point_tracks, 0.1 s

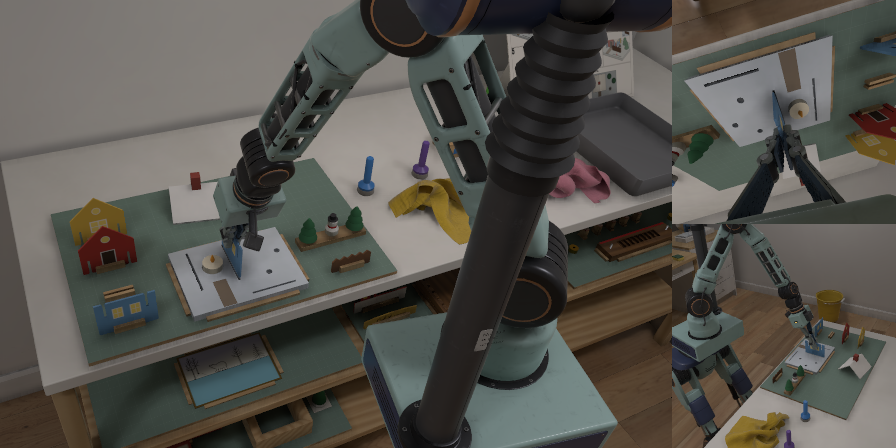R -183 23 1167, -31 42 85, -89 19 -42, 2. Base. Camera 884, 8 -75 -66
0: (244.3, 206.1, 1.065)
1: (237.0, 234.8, 1.172)
2: (225.0, 237.3, 1.162)
base: (0.000, 0.000, 0.000)

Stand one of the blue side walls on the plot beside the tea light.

0: (243.9, 207.6, 1.066)
1: (236.0, 236.2, 1.173)
2: (225.2, 238.4, 1.164)
